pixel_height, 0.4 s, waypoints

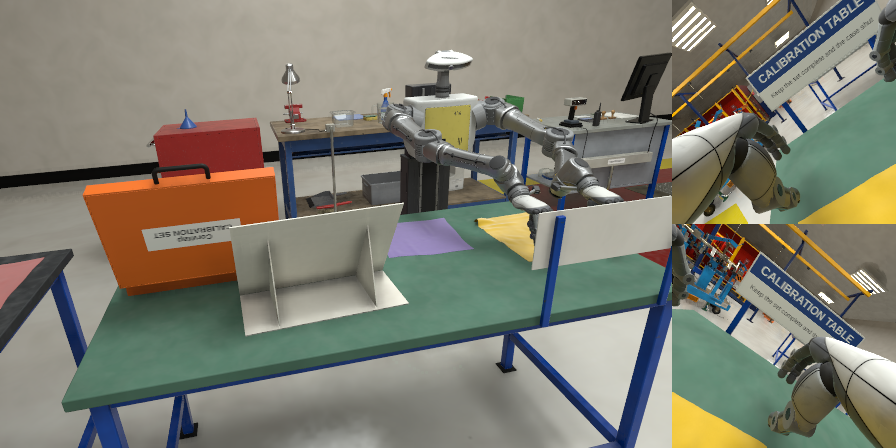R 581 556 1165, 8 90 -43, 17 -44 -88, 50, tips 13 18 134, 26 83 135, 7 84 135, -11 43 72. L 795 556 1216, 11 90 -42, -22 43 87, 50, tips 13 -18 134, 26 -84 135, 7 -84 135, -11 -43 71. Base. Camera 630, -2 38 93, 100 5 0

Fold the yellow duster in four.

R511225062543495509515t499493500i500508500m500508500r500500500 L570216061543502510515t499507500i500492500m500492500r500500500 B500500500
